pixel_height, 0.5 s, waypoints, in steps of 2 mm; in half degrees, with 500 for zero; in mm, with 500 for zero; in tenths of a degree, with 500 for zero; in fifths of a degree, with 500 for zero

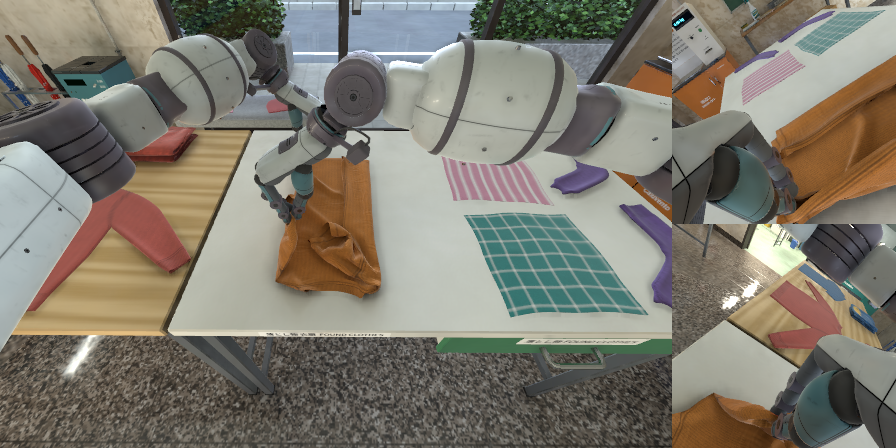R -88 361 357, -1 100 1, -100 -1 0, 0, tips 21 49 154, 31 65 156, 5 63 154. L -76 411 688, 2 100 -1, -100 2 1, 0, tips 21 -50 154, 31 -62 155, 6 -63 154. Base. Head 0 48. Camera 1275, 0 74 67, 100 0 0

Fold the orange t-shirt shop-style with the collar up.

R308214453500500500500t504537483i498474488m501490495 L315144430t505464483i498521490m500511494 B500500500
